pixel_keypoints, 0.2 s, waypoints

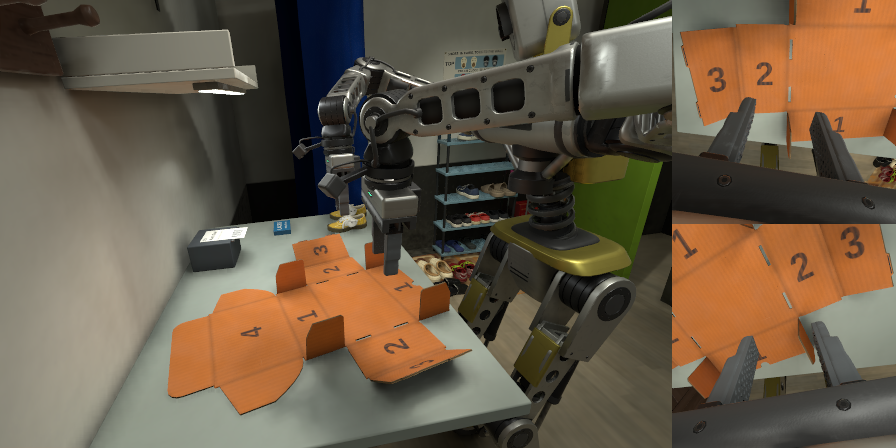R 14 -38 757, 8 96 26, -14 -25 96, 50. L 76 50 514, 4 89 46, -18 -45 88, 50. Base. Camera 412, -7 -93 -36

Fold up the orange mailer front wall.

R528398482527485488531473487 L531437529534525528531565509
